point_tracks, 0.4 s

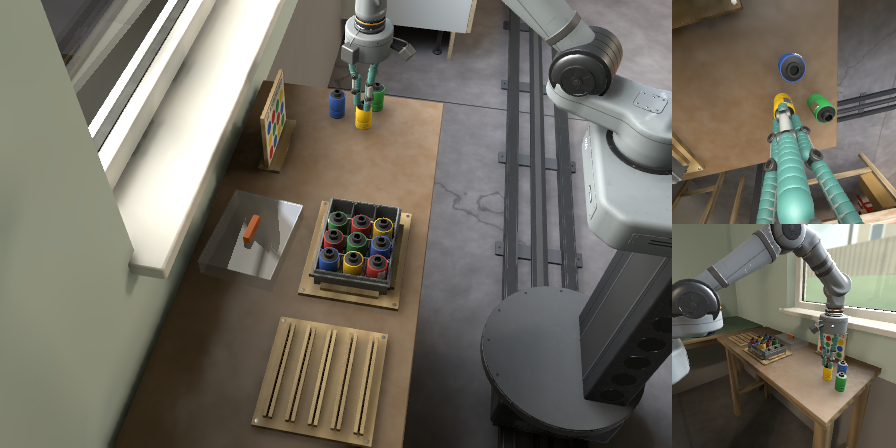R 65 -281 1486, -2 63 77, -33 -73 59, 18. Base. Camera 1046, 1 -63 -77
0: (366.6, 56.3, 1.393)
1: (366.6, 105.1, 1.475)
2: (360.7, 94.8, 1.497)
base: (0.000, 0.000, 0.000)

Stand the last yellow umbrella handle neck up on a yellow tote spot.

0: (367.0, 51.2, 1.383)
1: (366.3, 99.5, 1.467)
2: (361.6, 91.4, 1.485)
